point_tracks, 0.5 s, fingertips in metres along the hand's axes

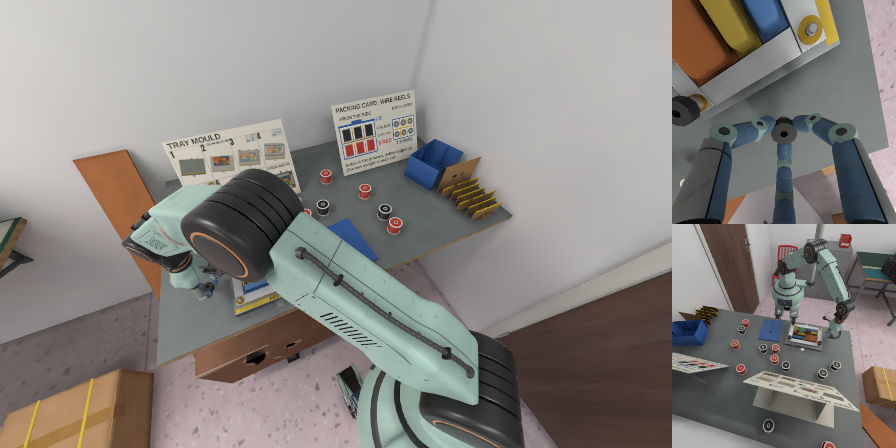R -381 186 665, 0 61 79, -58 65 -50, 24, tips 0 -20 146, 17 10 146, -18 11 146. Base. Head -25 52. Camera 1521, 0 -62 -79
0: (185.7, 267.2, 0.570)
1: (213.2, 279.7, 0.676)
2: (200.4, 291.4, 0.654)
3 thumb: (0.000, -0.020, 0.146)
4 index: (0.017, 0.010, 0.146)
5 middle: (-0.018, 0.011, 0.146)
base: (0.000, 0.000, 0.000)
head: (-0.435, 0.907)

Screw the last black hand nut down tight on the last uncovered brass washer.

0: (208.4, 271.2, 0.532)
1: (227.4, 285.4, 0.636)
2: (227.9, 295.0, 0.619)
3 thumb: (0.000, -0.011, 0.142)
4 index: (0.006, 0.004, 0.141)
5 middle: (-0.006, 0.004, 0.140)
head: (-0.436, 0.905)
